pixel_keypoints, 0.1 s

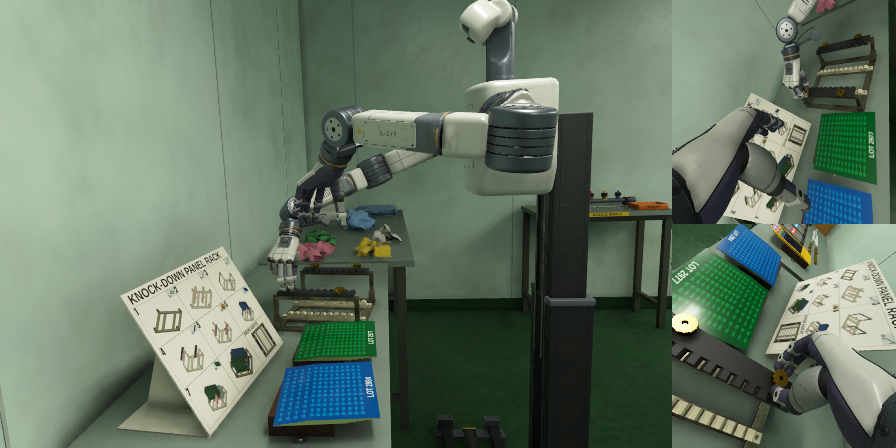R -127 172 1358, 4 98 17, -25 18 -95, 18, tips 15 30 124, 25 63 125, 6 63 124, -10 40 62, -21 39 57. L -20 -5 1037, 4 98 17, 57 11 -81, 96, tips 15 12 123, 21 -106 124, 4 -106 125, -13 -107 122, -28 -104 102. Base. Camera 1336, -5 -99 -16

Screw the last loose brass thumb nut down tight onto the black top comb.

R451527500456588493451591506t503526490i497484494m500488495r500500498l500501498 L487410500 B500500500
